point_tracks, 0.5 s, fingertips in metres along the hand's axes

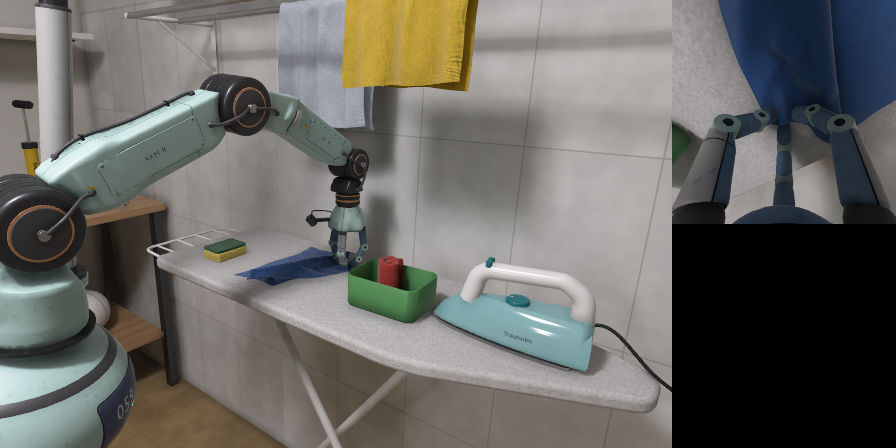R 26 96 1193, -1 96 28, 28 -27 92, 18, tips 0 -17 146, 17 10 146, -12 7 147. Camera 1329, 1 -96 -29
0: (346.4, 215.3, 1.159)
1: (343.4, 264.0, 1.175)
2: (347.4, 258.8, 1.210)
3 thumb: (0.000, -0.017, 0.146)
4 index: (0.017, 0.010, 0.146)
5 middle: (-0.012, 0.007, 0.147)

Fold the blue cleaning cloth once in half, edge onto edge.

0: (344.8, 215.8, 1.165)
1: (342.2, 263.8, 1.184)
2: (345.4, 259.6, 1.213)
3 thumb: (0.000, -0.016, 0.147)
4 index: (0.018, 0.010, 0.147)
5 middle: (-0.003, 0.002, 0.147)
